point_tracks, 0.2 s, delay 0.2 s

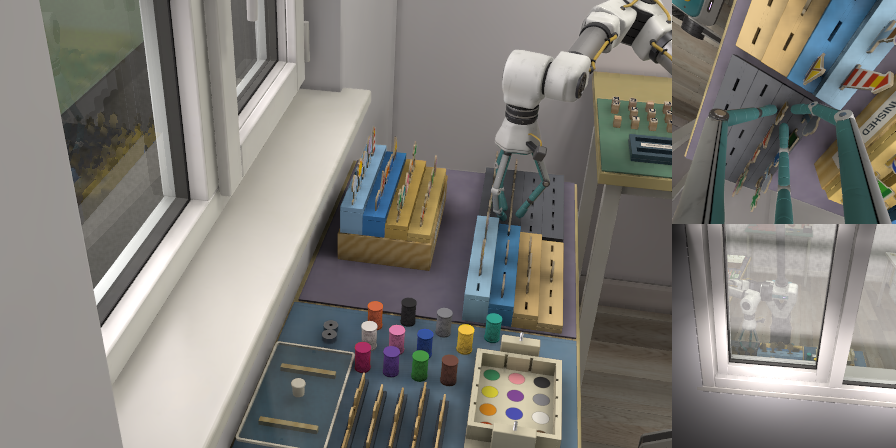R 342 -25 1723, 0 84 54, -98 -12 18, 26, tips 0 -19 199, 17 9 200, -17 10 199. Base. Camera 937, 0 -84 -54
0: (515.0, 156.7, 1.658)
1: (519.8, 211.7, 1.719)
2: (496.3, 209.0, 1.727)
3: (0.000, -0.019, 0.199)
4: (0.017, 0.009, 0.200)
5: (-0.017, 0.010, 0.199)
base: (0.000, 0.000, 0.000)

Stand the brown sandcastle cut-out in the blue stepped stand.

0: (515.9, 158.8, 1.659)
1: (518.2, 213.5, 1.721)
2: (499.5, 211.3, 1.727)
3: (0.000, -0.015, 0.199)
4: (0.011, 0.006, 0.200)
5: (-0.013, 0.008, 0.199)
